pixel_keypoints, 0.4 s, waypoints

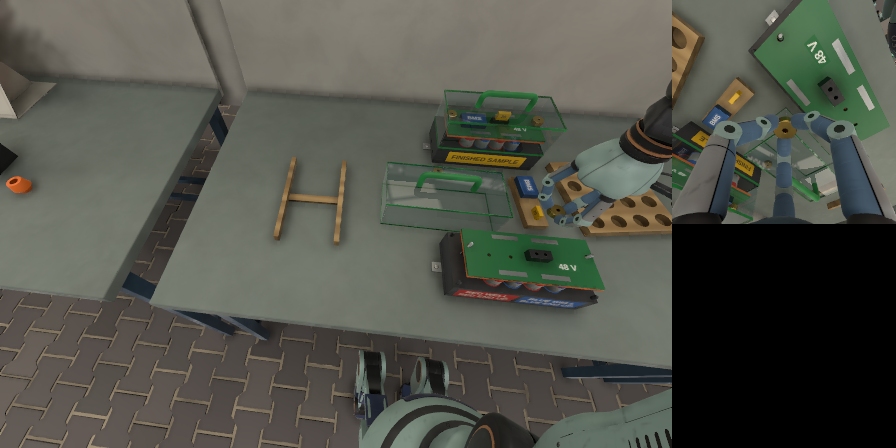R 412 -26 489, -1 51 86, -97 19 -12, 19, tips 0 -15 146, 15 9 145, -18 10 146. Base. Camera 1417, 0 -51 -86

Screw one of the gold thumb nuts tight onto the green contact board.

R844460429773517445763526441t500514493i484491491m518489490
